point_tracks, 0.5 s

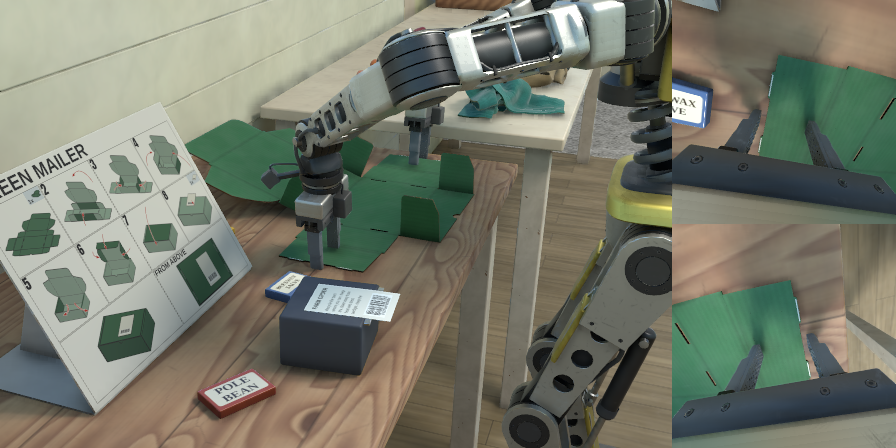R 182 -149 1824, -6 95 30, 38 -26 89, 60. L -18 45 1379, 4 87 50, 38 -47 79, 60. Base. Camera 612, 0 -92 -40
0: (422.6, 100.8, 1.788)
1: (412.2, 158.6, 1.788)
2: (422.8, 151.9, 1.859)
10: (321.1, 185.9, 1.320)
11: (333.6, 238.3, 1.411)
12: (314.6, 262.4, 1.347)
base: (0.000, 0.000, 0.000)

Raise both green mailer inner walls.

0: (420.9, 101.4, 1.777)
1: (410.4, 159.5, 1.777)
2: (421.1, 152.8, 1.848)
10: (324.5, 182.4, 1.329)
11: (336.8, 234.5, 1.421)
12: (318.2, 258.3, 1.358)
